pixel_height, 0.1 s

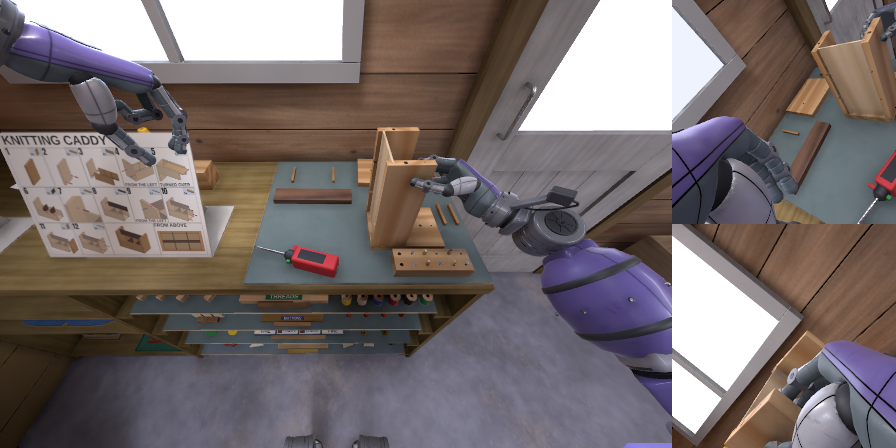R 151 257 342, -100 0 5, 5 -10 99, 16, tips 16 31 124, 25 63 126, 6 61 126, -10 43 55. L -242 166 282, 0 100 0, -58 0 -82, 24, tips 15 -27 124, 24 -66 125, 7 -67 125, -10 -40 66. Base. Head 0 49. Camera 501, 0 75 66, 100 0 0

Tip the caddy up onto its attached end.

R416175243500500500520t499489500i499511499m500512499r500499505 L160148335500500500501t500500500i500500500m500500500r500500500 B500500500 E499499
